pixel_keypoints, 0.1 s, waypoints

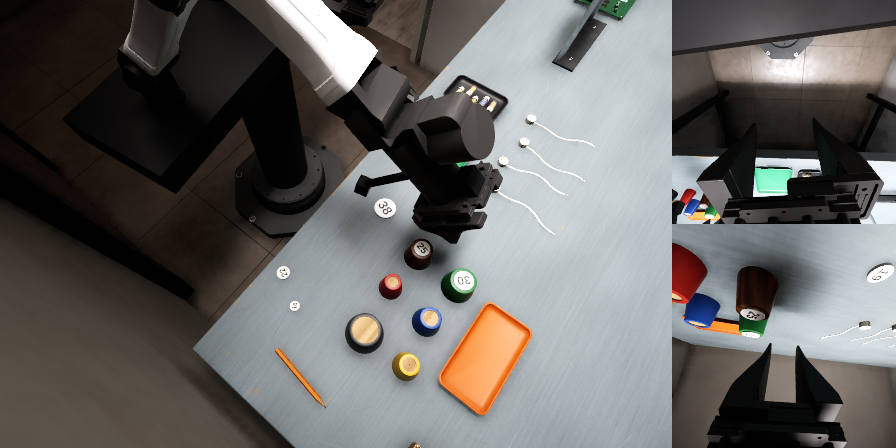R 179 8 579, 66 59 46, 48 -81 35, 33. L 6 -388 720, 5 43 90, 53 -77 35, 75. Camera 611, -3 -40 -92

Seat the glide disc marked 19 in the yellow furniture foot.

R561384567597474578607435577 L499114500
